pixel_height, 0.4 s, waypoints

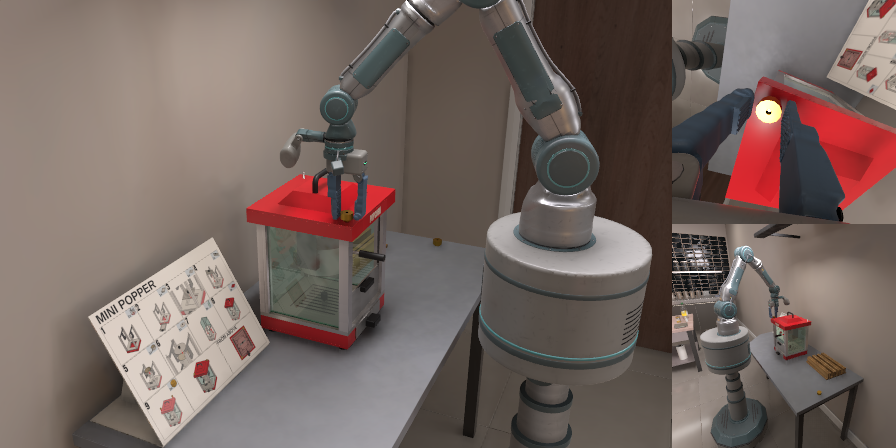R 7 593 1469, 0 100 0, -94 0 34, 38. Base. Camera 959, 0 39 92, 100 0 0

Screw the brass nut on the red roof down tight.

R339214366499388500500 B500500500
